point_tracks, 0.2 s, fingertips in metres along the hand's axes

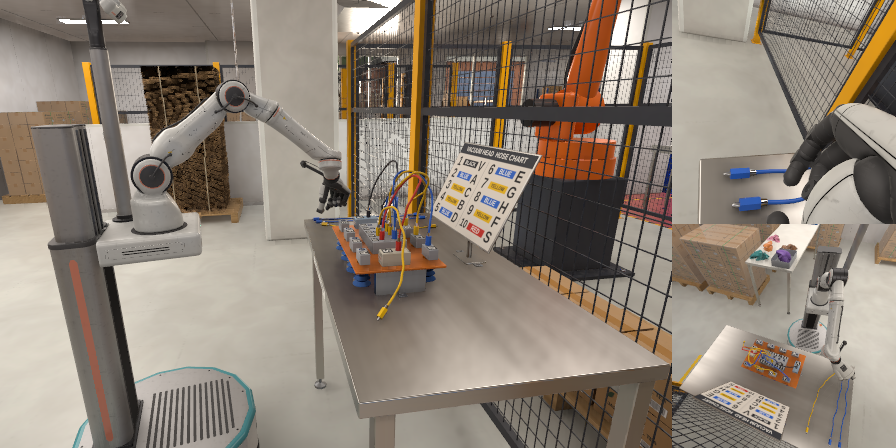R -48 -52 1724, -25 89 39, 42 -26 87, 17, tips 25 40 155, 24 94 156, 9 62 105, -14 57 93, -30 56 84. Base. Camera 1368, -1 -96 -28
0: (330.5, 185.2, 1.678)
1: (321.9, 212.0, 1.708)
2: (325.7, 210.0, 1.740)
3 thumb: (0.025, 0.040, 0.155)
4 index: (0.024, 0.094, 0.156)
5 middle: (0.009, 0.062, 0.105)
6 ring: (-0.014, 0.057, 0.093)
7 little: (-0.030, 0.056, 0.084)
base: (0.000, 0.000, 0.000)

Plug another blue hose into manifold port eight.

0: (329.4, 187.8, 1.685)
1: (320.8, 214.5, 1.715)
2: (324.6, 212.4, 1.748)
3 thumb: (0.024, 0.039, 0.155)
6 ring: (-0.014, 0.058, 0.093)
7 little: (-0.031, 0.056, 0.084)
